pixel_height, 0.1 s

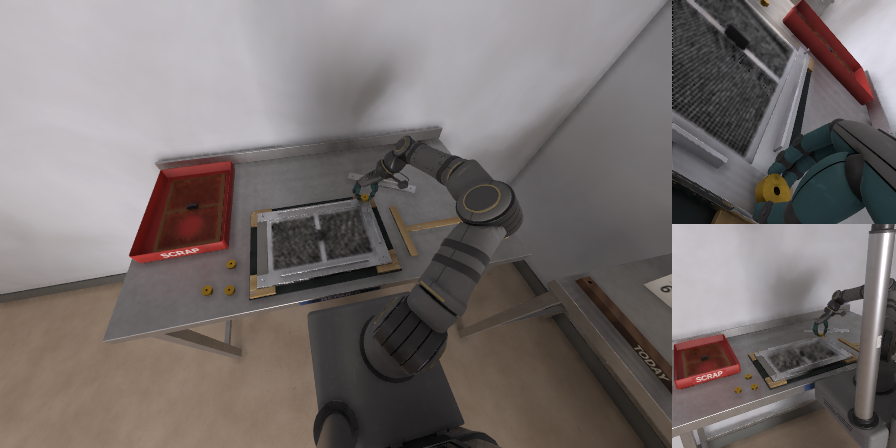R 102 590 539, 0 100 0, -100 0 2, 21, tips 13 22 105, 20 55 105, 5 55 105. Base. Head -12 54. Camera 629, 0 81 58, 100 0 0

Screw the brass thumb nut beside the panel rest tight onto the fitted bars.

R364196039500571500484t500509498i500497499m500494498 B500500500 E499500
